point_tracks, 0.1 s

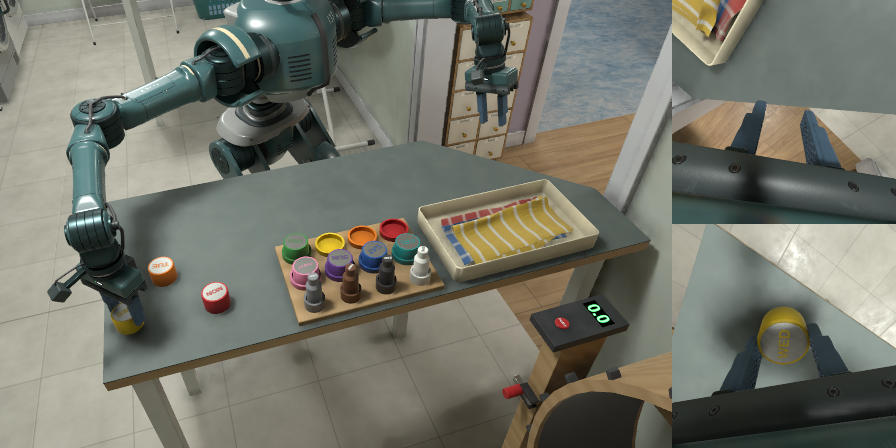R -390 164 999, 1 74 68, -89 -31 35, 50. L 373 -249 1275, 20 83 52, -69 -26 68, 39. Base. Camera 822, -2 -74 -67
0: (106.3, 267.3, 0.917)
1: (139.8, 318.1, 0.986)
2: (111.5, 304.5, 1.011)
10: (489.4, 68.5, 1.213)
11: (481.1, 116.4, 1.295)
12: (503.1, 119.6, 1.256)
base: (0.000, 0.000, 0.000)

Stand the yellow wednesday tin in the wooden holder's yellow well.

0: (102.2, 257.3, 0.902)
1: (135.4, 309.2, 0.972)
2: (109.1, 296.7, 0.994)
10: (489.5, 68.4, 1.213)
11: (481.1, 116.4, 1.295)
12: (503.2, 119.5, 1.256)
